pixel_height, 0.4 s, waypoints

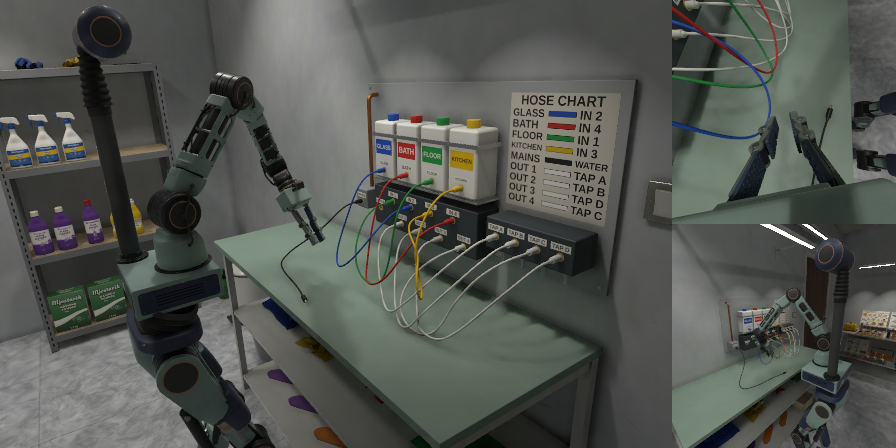R -99 526 1446, 45 82 -36, -63 1 -78, 23. Base. Camera 700, -2 32 95, 100 6 0

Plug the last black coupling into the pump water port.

R305261120495550497500 B500500500
